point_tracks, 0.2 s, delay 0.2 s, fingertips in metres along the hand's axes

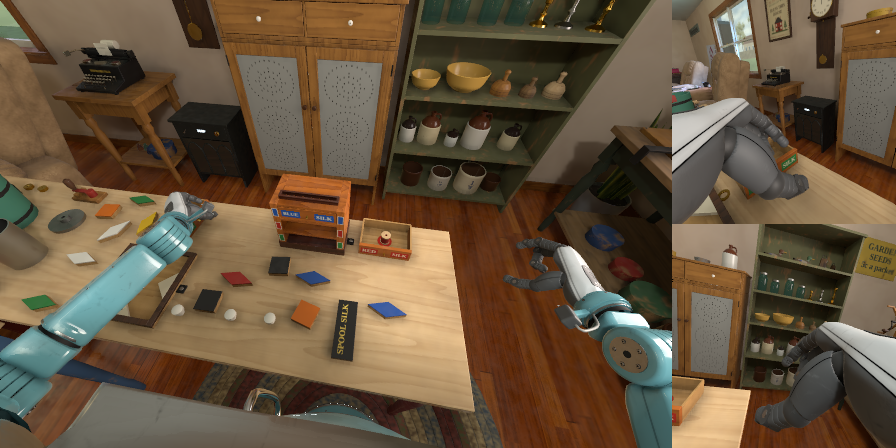R 368 77 523, -35 4 94, 48 -85 21, 41, tips 15 8 124, 15 85 125, 6 43 74. L -351 -45 689, 21 -1 98, 78 60 -16, 28, tips 15 -17 125, 15 -77 126, 7 -44 74. Base. Camera 651, 0 -64 -76
0: (591.5, 268.4, 0.410)
1: (510.9, 274.4, 0.516)
2: (520.7, 247.9, 0.530)
3 thumb: (0.015, 0.008, 0.124)
4 index: (0.015, 0.085, 0.125)
5 middle: (0.006, 0.043, 0.074)
10: (165.5, 203.5, 0.572)
11: (210.2, 211.6, 0.685)
12: (197.8, 201.1, 0.693)
13 thumb: (0.015, -0.017, 0.125)
14 index: (0.015, -0.077, 0.126)
15 middle: (0.007, -0.044, 0.074)
base: (0.000, 0.000, 0.000)

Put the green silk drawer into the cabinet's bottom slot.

0: (591.4, 268.3, 0.411)
1: (510.8, 274.5, 0.517)
2: (520.7, 247.8, 0.530)
4 index: (0.015, 0.086, 0.125)
5 middle: (0.006, 0.044, 0.075)
10: (159.4, 212.0, 0.629)
11: (195.0, 215.8, 0.749)
12: (179.0, 211.5, 0.749)
